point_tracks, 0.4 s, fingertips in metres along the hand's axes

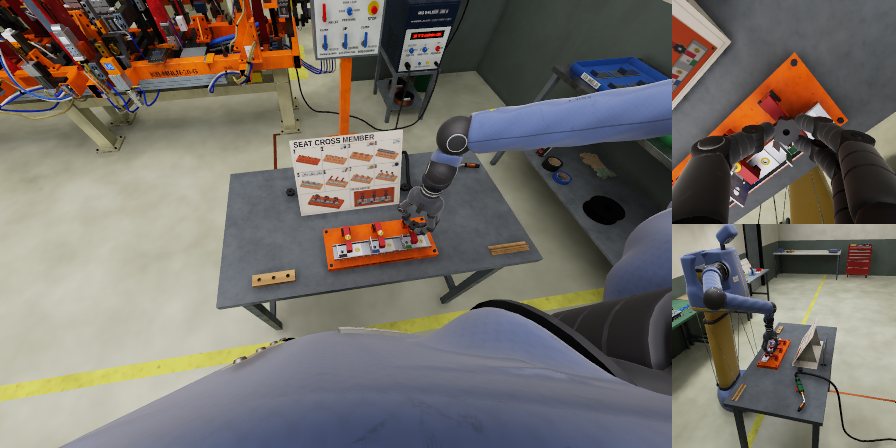R 278 -3 864, 0 53 85, 80 51 -32, 24, tips 0 -23 176, 15 23 178, -15 24 178. Base. Head -8 58. Camera 843, 0 -53 -85
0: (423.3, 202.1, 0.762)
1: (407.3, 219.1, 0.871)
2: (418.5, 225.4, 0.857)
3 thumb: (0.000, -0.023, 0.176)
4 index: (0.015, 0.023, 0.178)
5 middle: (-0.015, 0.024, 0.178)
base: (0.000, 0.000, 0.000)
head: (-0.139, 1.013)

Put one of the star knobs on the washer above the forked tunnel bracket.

0: (423.0, 202.1, 0.766)
1: (411.5, 218.7, 0.875)
2: (414.0, 225.7, 0.860)
3 thumb: (0.000, -0.005, 0.169)
4 index: (0.015, 0.008, 0.172)
5 middle: (-0.015, 0.008, 0.173)
